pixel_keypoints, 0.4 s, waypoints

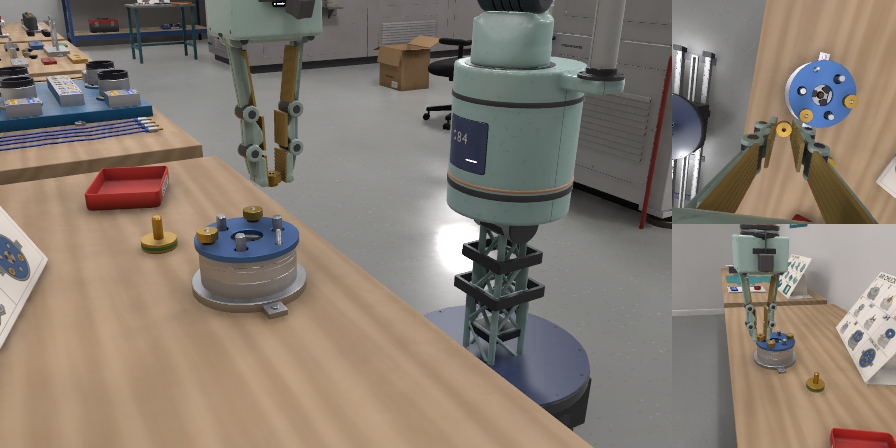R -85 -78 864, 1 93 36, -85 19 -49, 23. Camera 1231, -1 -93 -37

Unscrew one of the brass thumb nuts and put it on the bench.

R431335575447461560423461587
